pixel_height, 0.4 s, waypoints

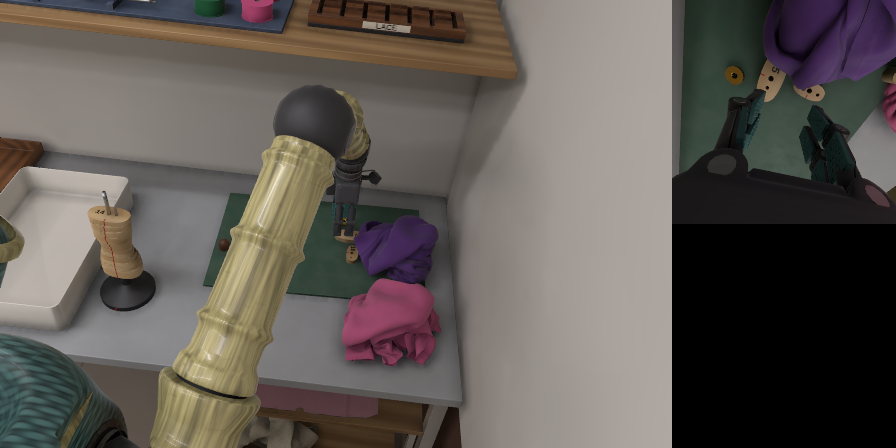R 90 962 1071, -1 100 -1, 4 -1 -100, 57. Base. Camera 1058, 5 67 74, 100 -8 0

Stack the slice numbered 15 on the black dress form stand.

R351221066501516499500 B500500500
